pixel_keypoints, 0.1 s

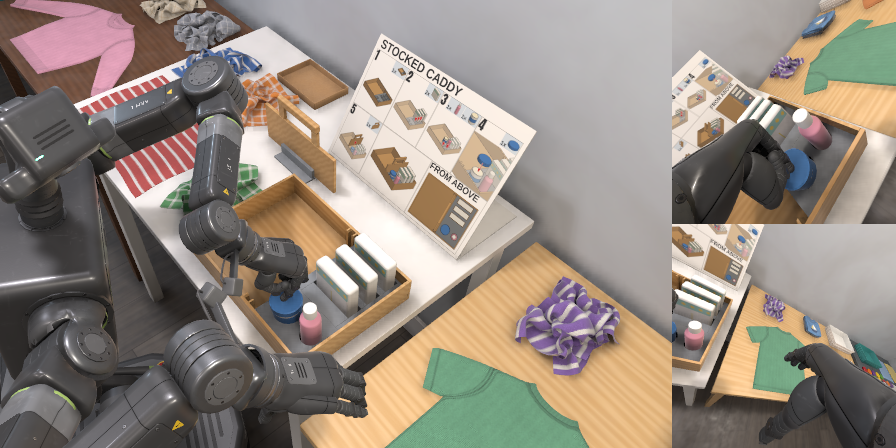R -35 232 762, -1 65 76, 94 -24 22, 96, tips 15 -12 123, 21 106 124, 4 106 125, -13 107 122, -28 104 102. L -86 126 1044, 1 66 75, -97 19 -15, 0, tips 21 -44 80, 19 -39 121, 6 -43 74, -10 -41 66, -22 -39 60. Base. Camera 1805, 1 -65 -76

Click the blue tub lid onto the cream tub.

R470697499 L445551509444612509455610510t499500501i500497502m500500500r500500500l501500500 B500500500
